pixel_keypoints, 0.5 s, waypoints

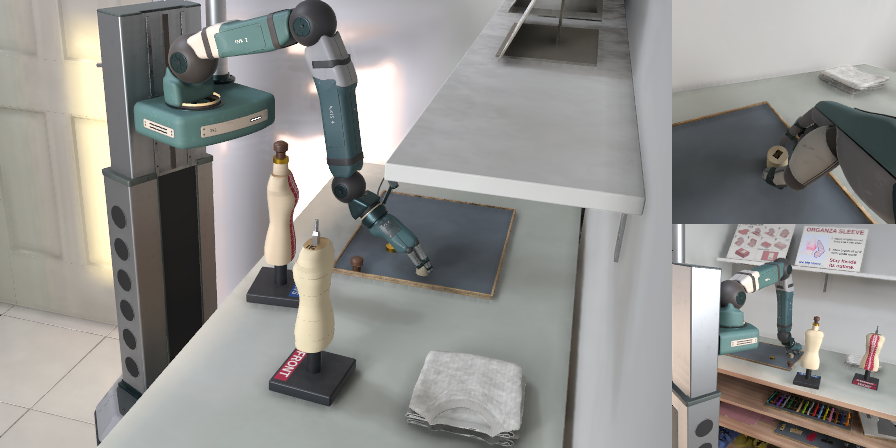R 192 86 1807, 53 65 54, 38 39 -84, 25, tips 15 19 124, 15 74 125, 6 44 74. Base. Camera 861, 3 -91 -42

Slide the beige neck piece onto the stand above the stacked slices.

R558510502581557499587566504t500507500i500492500m500500500 B500500500
